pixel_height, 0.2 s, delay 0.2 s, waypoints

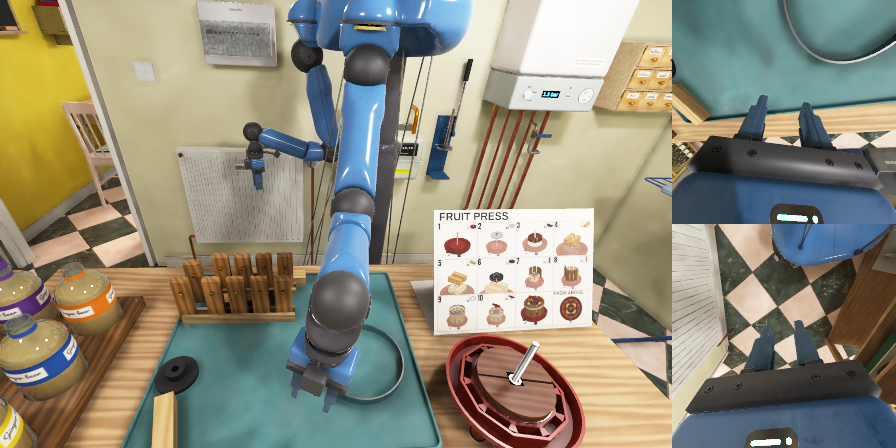R -305 577 1217, 0 100 0, 41 0 -91, 30. L -14 511 290, -15 99 2, 94 15 -32, 45. Base. Camera 617, 2 53 85, 100 -5 0

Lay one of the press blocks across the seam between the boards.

R257184040500500500500 L244393093487442500500 B500500500
